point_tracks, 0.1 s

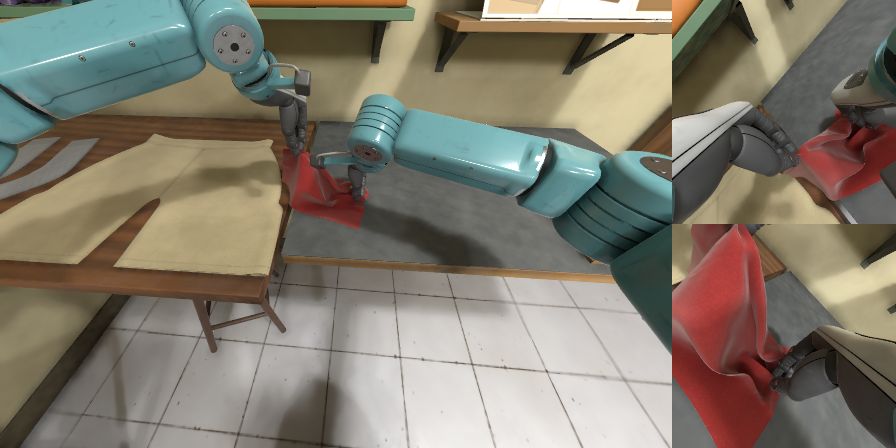R 48 -69 529, 0 69 73, 7 -72 69, 0, tips 16 40 124, 21 54 125, 4 53 124. L -78 -150 451, 0 68 73, -24 71 -66, 0, tips 16 -40 124, 21 -54 125, 5 -53 124. Base. Head 4 46. Camera 352, 0 -69 -72
0: (360.1, 143.9, 0.442)
1: (355.9, 195.7, 0.522)
2: (355.9, 190.2, 0.536)
3: (0.016, 0.040, 0.124)
4: (0.021, 0.054, 0.125)
5: (0.004, 0.053, 0.124)
10: (284.9, 75.5, 0.363)
11: (293.1, 148.6, 0.444)
12: (296.7, 143.5, 0.458)
13: (0.016, -0.040, 0.124)
14: (0.021, -0.054, 0.125)
15: (0.005, -0.053, 0.124)
base: (0.000, 0.000, 0.000)
head: (0.071, 0.804)

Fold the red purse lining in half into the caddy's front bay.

0: (360.6, 140.0, 0.436)
1: (356.2, 193.0, 0.516)
2: (356.3, 187.5, 0.530)
3: (0.017, 0.042, 0.124)
4: (0.021, 0.052, 0.125)
5: (0.004, 0.052, 0.124)
10: (285.1, 75.3, 0.363)
11: (293.3, 148.4, 0.444)
12: (296.9, 143.4, 0.457)
13: (0.017, -0.042, 0.123)
14: (0.021, -0.052, 0.124)
head: (0.070, 0.804)
